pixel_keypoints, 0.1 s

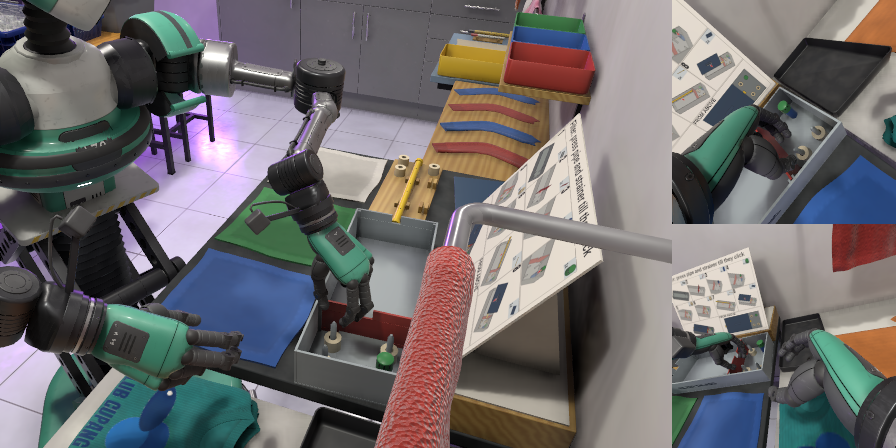R -153 133 648, 40 15 90, 83 35 -43, 50, tips 15 14 125, 24 79 126, 6 79 125, -10 40 66, -21 39 60. L 0 132 819, -8 81 57, -80 -40 45, 28, tips 15 -25 124, 24 -68 126, 6 -68 126, -10 -41 64, -22 -40 57. Base. Camera 664, 4 -82 -57

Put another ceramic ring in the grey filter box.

R304666500t500500500i499500500m500500500r500500500l500500500 L507521493486602495514626492t500503501i500497500m500497500r500500502l500500501 B500500500
